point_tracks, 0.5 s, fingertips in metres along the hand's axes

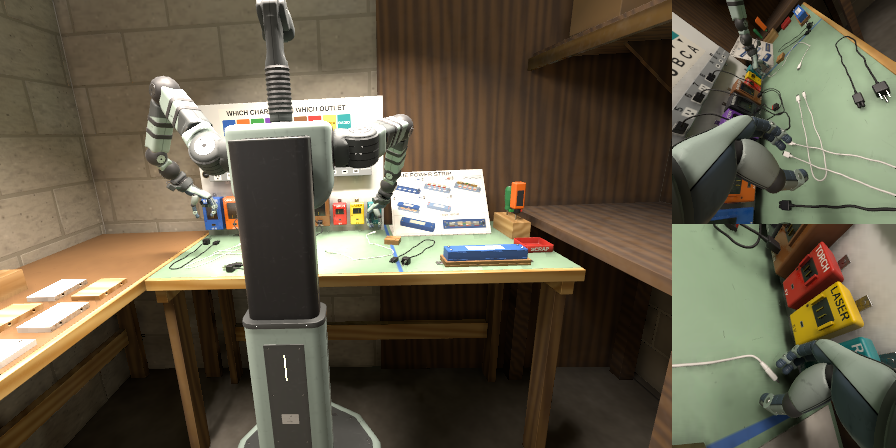R 176 7 1513, 13 98 14, -60 -3 80, 38, tips 13 14 104, 20 65 105, 5 65 105, -8 34 55. L -502 -36 1297, 4 97 26, -93 13 -35, 38, tips 13 -14 104, 20 -65 105, 6 -65 105, -8 -34 55. Base. Camera 447, -5 -97 -25
0: (371.3, 197.9, 1.496)
1: (379.0, 224.9, 1.490)
2: (370.0, 224.4, 1.537)
3 thumb: (0.013, 0.014, 0.104)
4 index: (0.020, 0.065, 0.105)
5 middle: (0.005, 0.065, 0.105)
6 ring: (-0.008, 0.034, 0.055)
10: (199.2, 182.2, 1.266)
11: (195.5, 214.4, 1.286)
12: (211.7, 212.6, 1.307)
13 thumb: (0.013, -0.014, 0.104)
14 index: (0.020, -0.065, 0.105)
15 middle: (0.006, -0.065, 0.105)
16 ring: (-0.008, -0.034, 0.055)
base: (0.000, 0.000, 0.000)

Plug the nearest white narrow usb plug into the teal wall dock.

0: (372.6, 202.3, 1.501)
1: (380.1, 229.2, 1.495)
2: (371.0, 228.5, 1.541)
3 thumb: (0.013, 0.015, 0.104)
4 index: (0.019, 0.064, 0.105)
10: (199.3, 182.2, 1.267)
11: (195.6, 214.4, 1.287)
12: (211.9, 212.5, 1.308)
